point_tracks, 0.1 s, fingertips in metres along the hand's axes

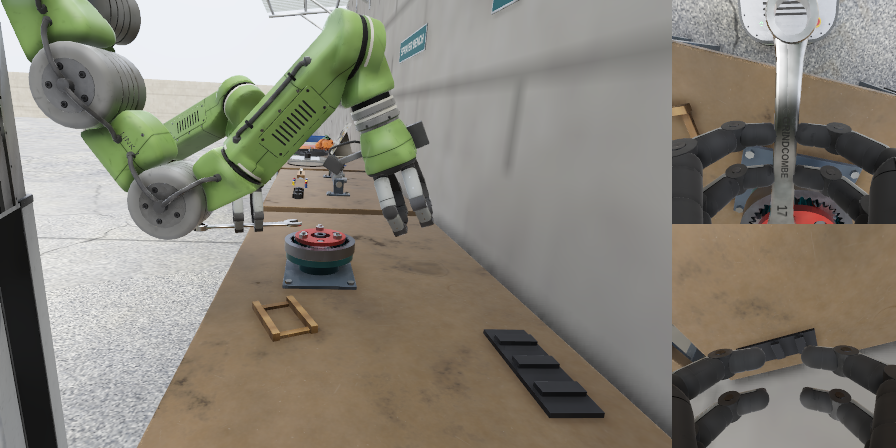R 114 3 582, 38 89 24, 19 -33 93, 25, tips 18 -21 131, 18 21 130, -18 20 131, -18 -20 131. L -178 14 842, -1 96 27, -26 -26 93, 11, tips 19 14 129, 18 -13 129, -18 -14 129, -18 14 130. Base. Camera 346, 5 -96 -26
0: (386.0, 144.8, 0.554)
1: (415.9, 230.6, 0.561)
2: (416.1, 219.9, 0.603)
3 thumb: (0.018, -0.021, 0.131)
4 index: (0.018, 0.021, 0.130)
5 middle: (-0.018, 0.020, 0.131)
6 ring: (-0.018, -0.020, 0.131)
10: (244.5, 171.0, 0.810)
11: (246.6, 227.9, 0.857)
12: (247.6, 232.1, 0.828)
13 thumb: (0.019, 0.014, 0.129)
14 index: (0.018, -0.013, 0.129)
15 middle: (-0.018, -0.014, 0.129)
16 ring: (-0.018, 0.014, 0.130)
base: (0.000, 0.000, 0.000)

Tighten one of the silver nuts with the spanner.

0: (385.5, 144.4, 0.554)
1: (415.5, 230.3, 0.561)
2: (415.8, 219.6, 0.603)
6 ring: (-0.018, -0.020, 0.130)
10: (243.2, 176.4, 0.811)
11: (243.7, 233.5, 0.853)
12: (244.4, 236.5, 0.834)
13 thumb: (0.019, 0.001, 0.119)
14 index: (0.018, 0.010, 0.114)
15 middle: (-0.018, 0.010, 0.113)
16 ring: (-0.018, -0.011, 0.114)
